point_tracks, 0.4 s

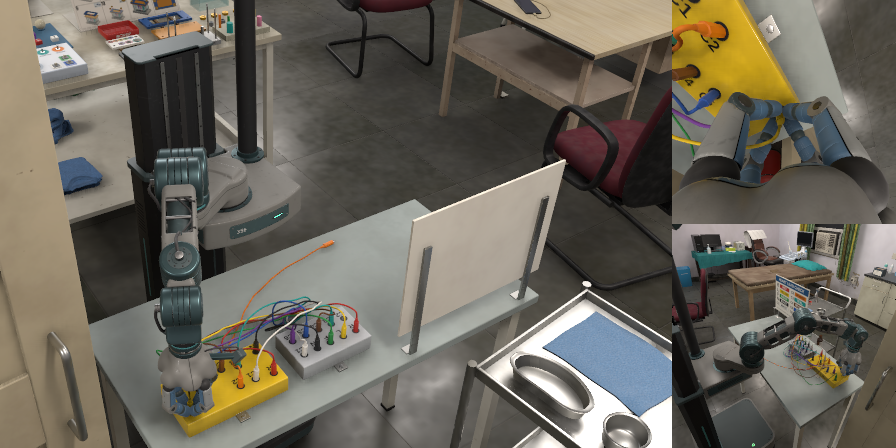R -282 352 1557, -5 80 60, -64 43 -63, 9, tips 0 -17 156, 11 0 156, 0 11 156, -18 0 156. Base. Camera 1289, 5 -80 -60
0: (185.8, 361.6, 1.485)
1: (195.1, 400.4, 1.566)
2: (183.9, 409.0, 1.548)
3: (0.000, -0.017, 0.156)
4: (0.011, 0.000, 0.156)
5: (0.000, 0.011, 0.156)
6: (-0.018, 0.000, 0.156)
base: (0.000, 0.000, 0.000)

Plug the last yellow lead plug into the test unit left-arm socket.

0: (185.0, 346.1, 1.473)
1: (200.3, 385.1, 1.558)
2: (176.3, 402.0, 1.518)
3: (0.000, -0.030, 0.157)
4: (0.031, 0.000, 0.157)
5: (0.000, 0.031, 0.156)
6: (-0.032, 0.000, 0.157)
